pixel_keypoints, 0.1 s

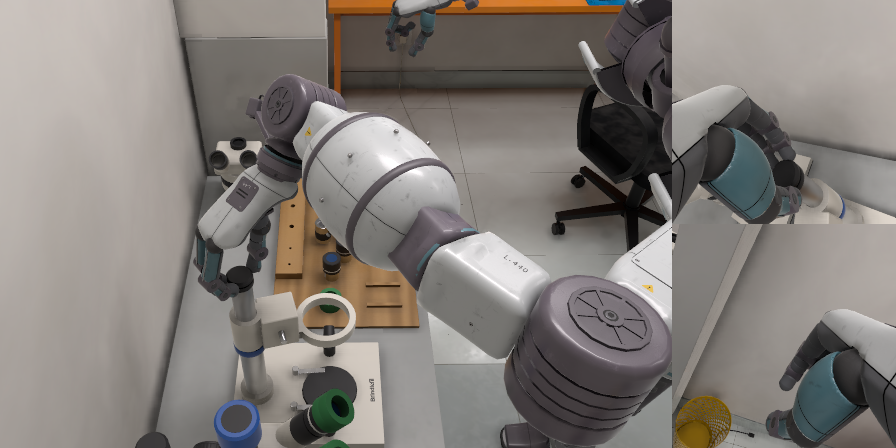R 166 -436 1636, -17 68 71, -97 -24 -1, 15, tips 22 33 154, 23 83 155, 9 55 93. L -136 67 943, 0 72 69, 70 -49 51, 30, tips 22 -34 153, 34 -83 154, 9 -84 154. Base. Camera 1893, 0 -71 -70

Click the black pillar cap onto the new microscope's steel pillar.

R579168500574238500557232500t500500500i500500500m500500500 L395480503414563499395582507t501475492i498512497m500512496 B500500500
